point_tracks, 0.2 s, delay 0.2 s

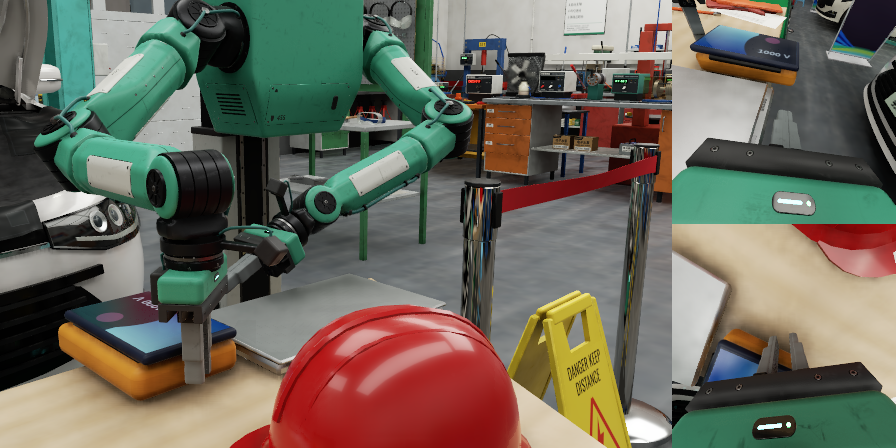R -155 161 771, -1 98 22, -8 21 -97, 17. L -168 91 1051, -64 55 -54, -71 -15 69, 0. Camera 1109, 0 -98 -22
0: (193.2, 263.6, 0.745)
1: (201.6, 359.8, 0.789)
2: (192.5, 373.5, 0.753)
10: (278.6, 238.3, 1.116)
11: (221.3, 281.2, 1.058)
12: (229.2, 284.0, 1.045)

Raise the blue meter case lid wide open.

0: (175.0, 218.0, 0.735)
1: (206.2, 306.1, 0.813)
2: (155.5, 341.2, 0.716)
10: (278.9, 237.8, 1.116)
11: (221.6, 280.6, 1.059)
12: (229.7, 283.5, 1.045)
